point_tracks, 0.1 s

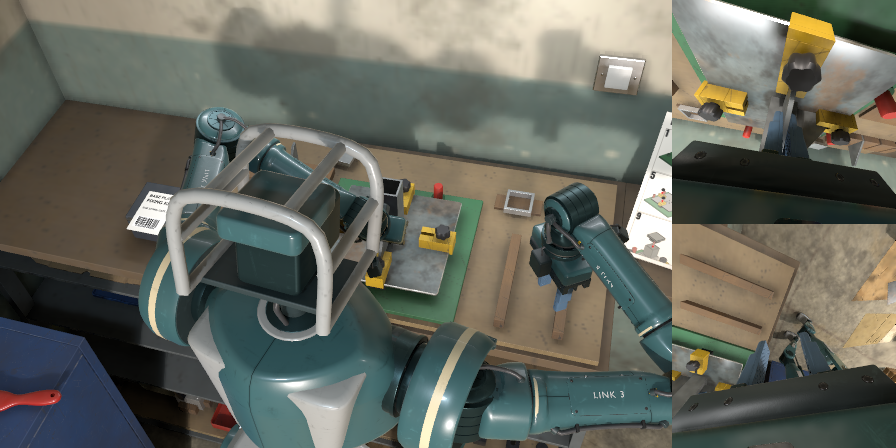R 361 112 1260, 9 65 76, 29 71 -64, 44. L 98 20 1519, 23 15 96, -95 -16 25, 6. Base. Camera 1280, -9 -65 -76
0: (561.6, 245.2, 1.169)
1: (542.5, 275.9, 1.280)
2: (560.9, 305.3, 1.239)
10: (372.8, 224.1, 1.404)
11: (377.5, 231.8, 1.523)
12: (389.9, 233.9, 1.516)
base: (0.000, 0.000, 0.000)

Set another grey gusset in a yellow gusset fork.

10: (373.0, 226.2, 1.409)
11: (379.0, 233.9, 1.527)
12: (388.7, 235.6, 1.521)
